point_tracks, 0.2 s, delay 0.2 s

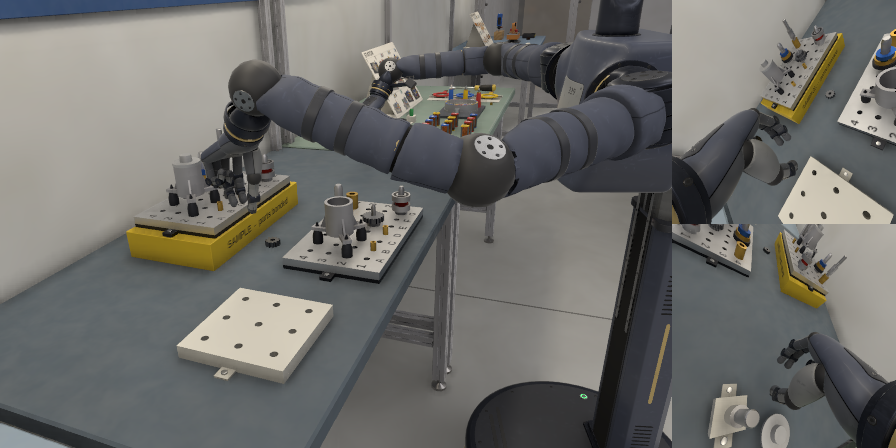R 99 -241 1600, 5 92 40, -77 29 -57, 36, tips 15 21 125, 24 72 125, 6 72 125, -10 40 66, -21 39 59. L -150 -38 884, 4 92 40, 61 29 -74, 31, tips 15 -23 124, 24 -69 125, 6 -70 125, -10 -40 66, -22 -39 59. Base. Camera 504, -4 -92 -40
0: (367.4, 101.0, 1.552)
1: (375.1, 139.9, 1.615)
2: (361.3, 143.7, 1.584)
3: (0.015, 0.021, 0.125)
4: (0.024, 0.072, 0.125)
5: (0.006, 0.072, 0.125)
6: (-0.010, 0.040, 0.066)
7: (-0.021, 0.039, 0.059)
10: (235.0, 127.6, 0.836)
11: (251.2, 204.1, 0.865)
12: (236.1, 195.8, 0.903)
13: (0.015, -0.023, 0.124)
14: (0.024, -0.069, 0.125)
15: (0.006, -0.070, 0.125)
16: (-0.010, -0.040, 0.066)
17: (-0.022, -0.039, 0.059)
base: (0.000, 0.000, 0.000)

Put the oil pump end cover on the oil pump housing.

0: (370.7, 102.7, 1.634)
1: (377.9, 139.7, 1.698)
2: (364.4, 143.1, 1.667)
3: (0.015, 0.022, 0.125)
5: (0.007, 0.072, 0.125)
10: (234.9, 127.7, 0.836)
11: (251.1, 204.1, 0.865)
12: (236.1, 195.9, 0.903)
16: (-0.010, -0.040, 0.065)
17: (-0.022, -0.039, 0.060)
